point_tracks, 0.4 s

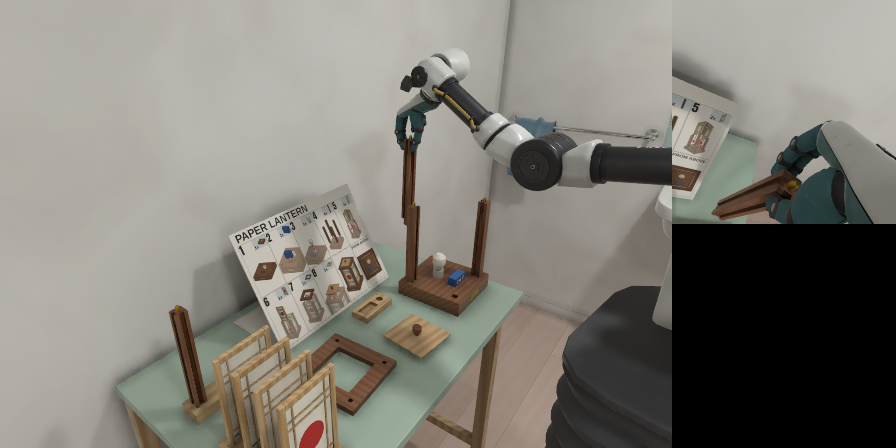R 189 -201 1151, 4 91 42, -52 -34 78, 15, tips 15 32 124, 23 62 125, 7 62 125, -10 42 56, -22 42 51. Base. Camera 714, -4 -90 -43
0: (410.4, 96.3, 1.100)
1: (413.4, 145.8, 1.137)
2: (404.4, 142.9, 1.165)
3: (0.015, 0.032, 0.124)
4: (0.023, 0.062, 0.125)
5: (0.007, 0.062, 0.125)
6: (-0.010, 0.042, 0.056)
7: (-0.022, 0.042, 0.051)
base: (0.000, 0.000, 0.000)

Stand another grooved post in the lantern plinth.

0: (410.3, 95.9, 1.099)
1: (411.3, 144.9, 1.142)
2: (406.2, 143.2, 1.158)
3: (0.018, 0.058, 0.113)
4: (0.022, 0.050, 0.121)
5: (0.006, 0.048, 0.119)
base: (0.000, -0.025, -0.028)
